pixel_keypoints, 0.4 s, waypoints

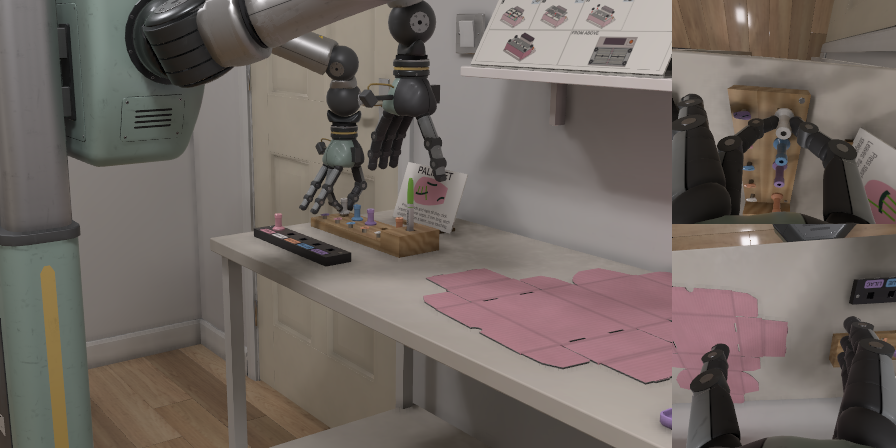R 124 -98 1450, 1 97 23, -57 -19 80, 126, tips 0 -75 145, 23 74 147, 0 74 147, -23 74 147. L 18 -44 1927, 0 97 23, 83 -13 54, 8, tips 0 14 144, 23 -92 138, 0 -12 146, -23 -92 138. Base. Camera 448, -1 -97 -23

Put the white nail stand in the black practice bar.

R574304500t500500500i500500500m500500500r500500500 L504362490508442489501444491t500484493i500504503m500523489r500504503 B500500500
